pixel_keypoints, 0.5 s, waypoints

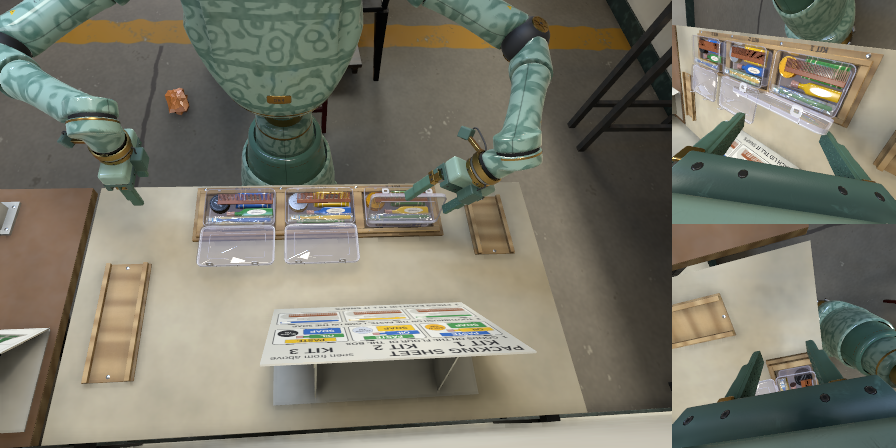R -412 -79 855, -6 45 89, -7 -89 44, 60. L 199 -48 864, -58 40 71, 82 22 54, 104. Base. Camera 883, 6 -45 -89

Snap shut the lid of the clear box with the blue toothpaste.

L599389572594437560556433611 B500500500
